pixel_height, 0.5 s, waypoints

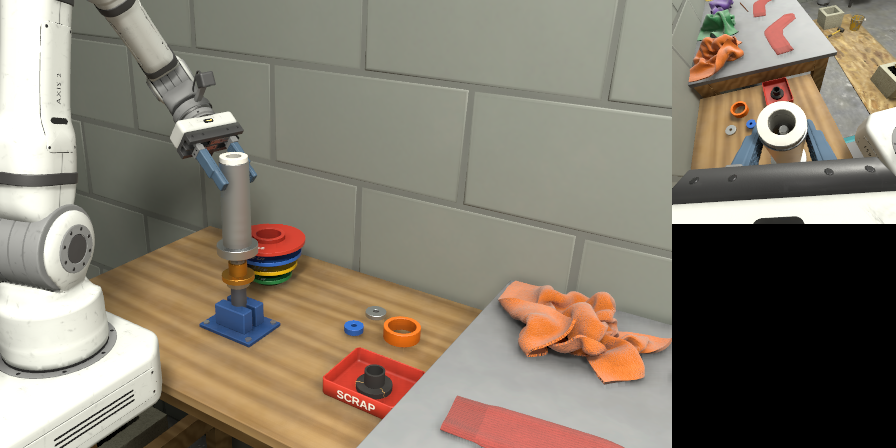R -161 354 1044, 57 61 -55, -70 0 -72, 49. Camera 643, 1 38 92, 100 -2 0

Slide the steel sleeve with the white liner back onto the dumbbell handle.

R234179286500500500490
